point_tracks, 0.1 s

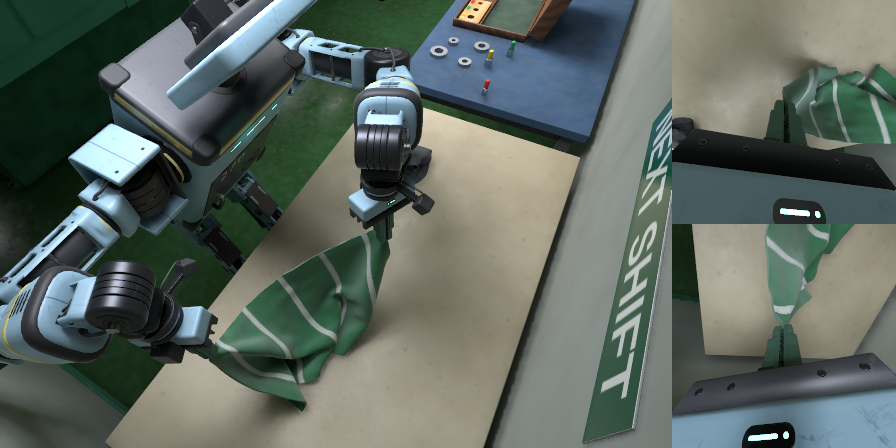R -211 209 680, 28 56 78, 96 -11 -26, 2. L 92 19 789, 11 66 74, -82 48 -30, 4. Base. Camera 1730, -5 -57 -82
0: (163.3, 322.2, 0.587)
1: (200.9, 349.9, 0.683)
2: (212.9, 349.5, 0.677)
10: (380.9, 187.7, 0.700)
11: (378.0, 236.2, 0.785)
12: (387.8, 230.1, 0.792)
base: (0.000, 0.000, 0.000)

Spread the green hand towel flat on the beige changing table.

0: (142.9, 307.6, 0.561)
1: (190.1, 336.1, 0.657)
2: (199.8, 338.1, 0.649)
10: (408.3, 174.8, 0.663)
11: (405.7, 229.7, 0.743)
12: (414.5, 224.6, 0.749)
